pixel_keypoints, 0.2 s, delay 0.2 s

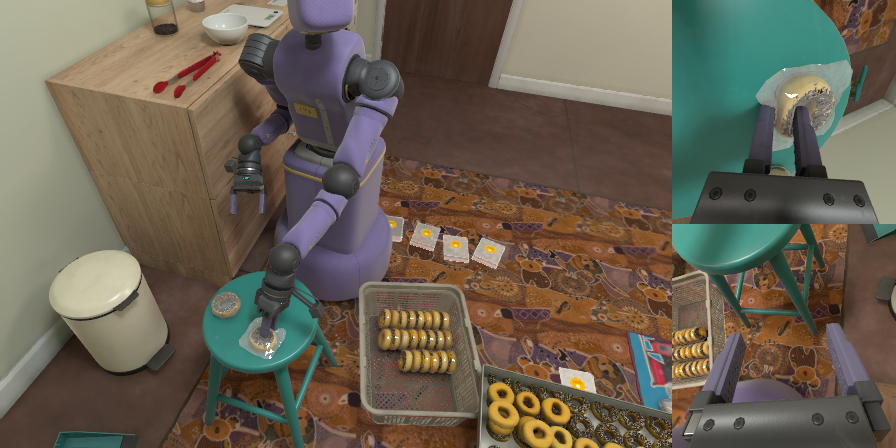R -236 -37 1127, 0 99 -13, -99 1 14, 68. L -149 232 930, -24 90 37, -45 23 -86, 16. Camera 1252, 2 -71 -70

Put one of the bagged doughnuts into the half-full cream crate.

R413413500 L443581494429655498437647492
